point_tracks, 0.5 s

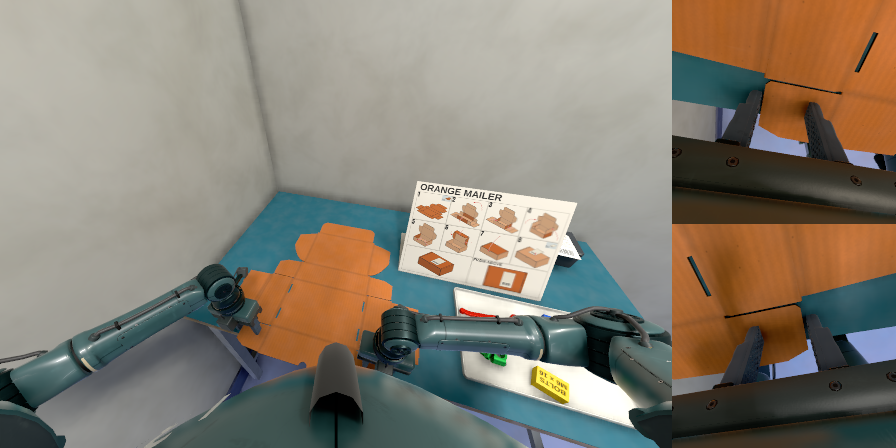R 99 342 540, -6 73 68, 96 23 -16, 45. L -239 280 609, 7 75 65, 96 12 -24, 46. Base. Head 0 42. Camera 629, 0 -74 -67
0: (387.1, 347.0, 0.459)
1: (362.8, 360.4, 0.545)
2: (389.6, 369.3, 0.535)
10: (230.9, 303.0, 0.530)
11: (257.8, 328.8, 0.601)
12: (236.8, 323.2, 0.617)
base: (0.000, 0.000, 0.000)
head: (0.001, 0.732)

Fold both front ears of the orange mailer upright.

0: (377.6, 343.1, 0.459)
1: (359.2, 359.1, 0.545)
2: (386.2, 367.1, 0.531)
10: (238.3, 303.4, 0.523)
11: (261.0, 329.1, 0.598)
12: (239.3, 322.3, 0.610)
head: (0.003, 0.731)
